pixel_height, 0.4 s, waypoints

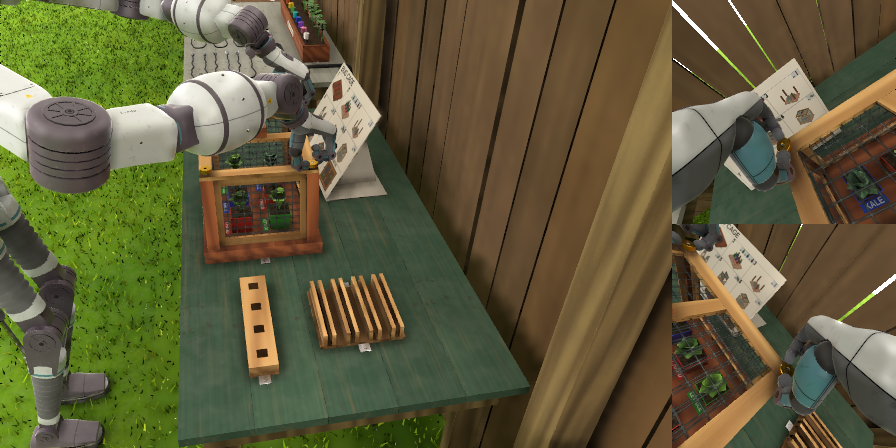R -30 693 1212, -1 100 1, 79 0 62, 9, tips 24 36 132, 27 76 134, 9 54 87. L -102 693 1563, 0 100 0, -99 0 -15, 9, tips 24 -35 132, 27 -76 134, 9 -53 89. Base. Camera 939, 2 58 82, 100 -3 0

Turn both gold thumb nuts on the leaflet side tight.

R313166246500509500491t502514494i502487495m500500495 L292105247500510500491t501487496i503515494m500500494 B501500500
